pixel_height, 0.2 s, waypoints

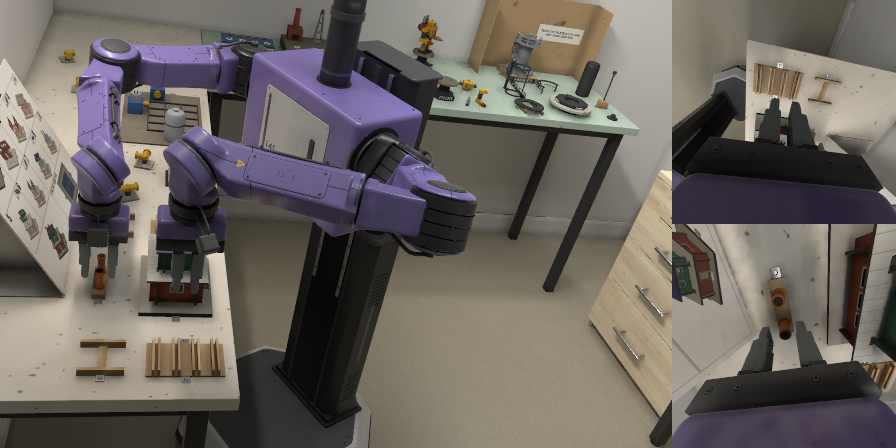R -270 807 1022, 0 100 0, 98 0 19, 34. L -98 680 860, 0 100 0, -98 0 -20, 15. Base. Camera 863, 10 53 84, 98 -19 0

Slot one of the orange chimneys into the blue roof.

R098270050500500500500 L185281183 B500500500
